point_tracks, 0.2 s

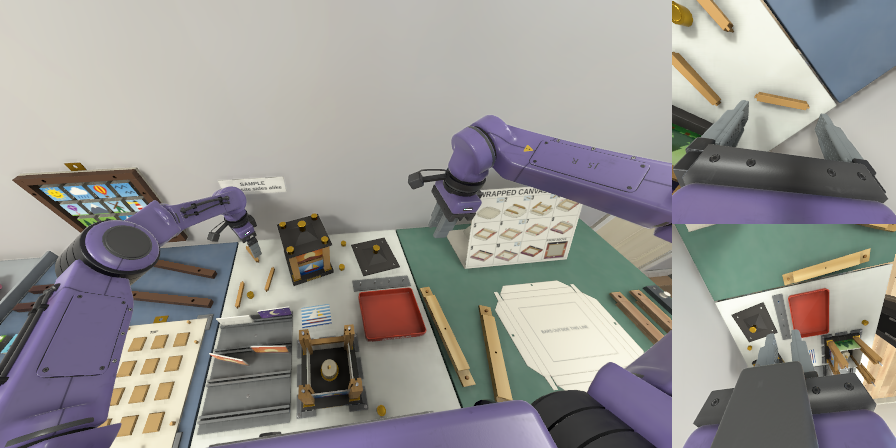R 242 9 530, 0 67 74, 9 74 -67, 22. L -310 75 804, 0 68 74, -69 -53 49, 94. Base. Camera 701, 0 -67 -74
0: (458.1, 186.7, 0.441)
1: (434.0, 220.3, 0.544)
2: (441.0, 233.7, 0.516)
10: (237.9, 221.0, 0.715)
11: (240.9, 234.9, 0.832)
12: (256.8, 253.3, 0.776)
base: (0.000, 0.000, 0.000)

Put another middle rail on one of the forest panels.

0: (458.1, 186.7, 0.441)
1: (433.9, 220.3, 0.544)
2: (440.9, 233.7, 0.516)
10: (237.7, 223.6, 0.719)
11: (240.9, 237.0, 0.835)
12: (256.5, 255.7, 0.779)
